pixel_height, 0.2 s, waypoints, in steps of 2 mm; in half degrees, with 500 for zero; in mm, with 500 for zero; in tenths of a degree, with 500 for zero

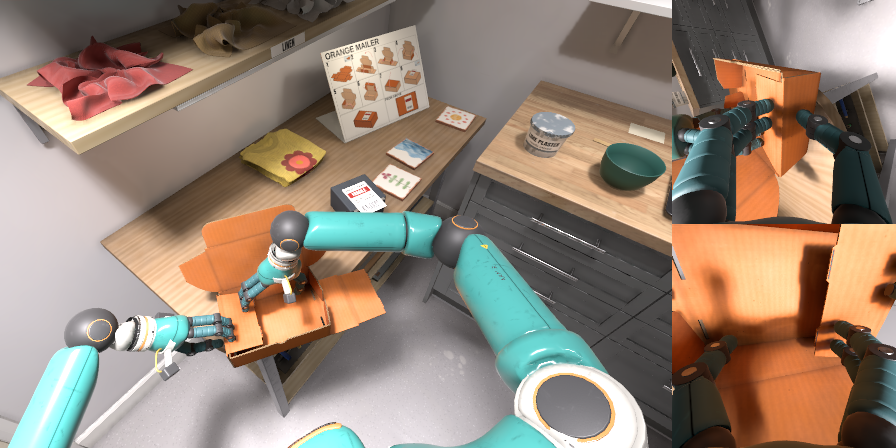R -132 720 405, -25 97 -2, -89 -24 -40, 106, tips 0 -62 146, 12 62 146, -12 61 146. L -221 712 304, 67 69 25, -66 72 -22, 25, tips 0 22 145, 12 -19 146, -12 -21 146. Base. Camera 1582, 1 76 65, 100 -2 0

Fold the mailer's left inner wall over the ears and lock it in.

R271295431499501500499t500500499i500498501m500500500 L223336436493499515505t500502500i500495500m500498500 B500501500
